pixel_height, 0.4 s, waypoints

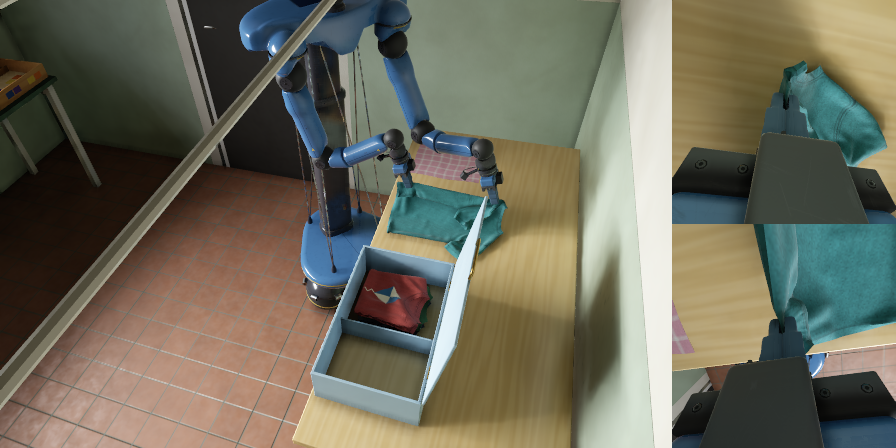R 200 1355 1582, 28 96 -4, -34 5 -94, 4. L 511 1355 1463, 29 94 -20, -36 -8 -93, 4. Base. Camera 1469, -5 70 71, 100 7 0

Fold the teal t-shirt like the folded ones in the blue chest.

R408176150501500490498 L495192150496500495498 B500500500
